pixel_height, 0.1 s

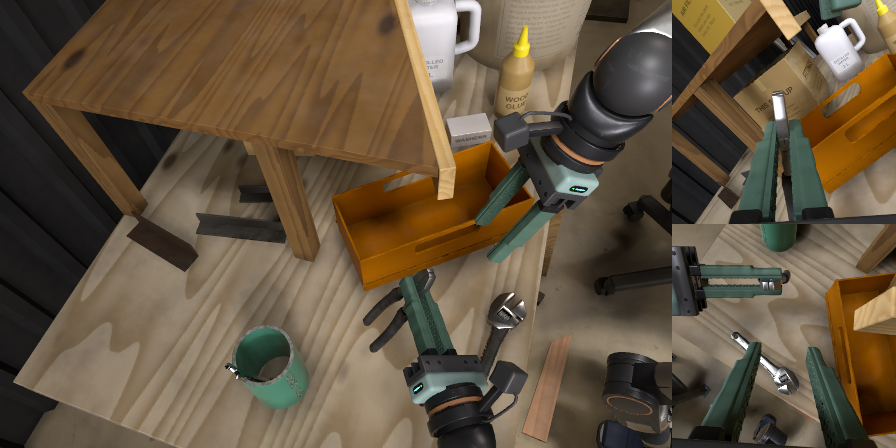R 119 523 322, -43 90 -10, -12 5 99, 42. L 26 584 288, -21 3 98, 82 54 16, 9. Camera 797, -10 83 55, 99 12 0

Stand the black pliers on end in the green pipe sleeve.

R511209283500500500500 L387282236506487490491
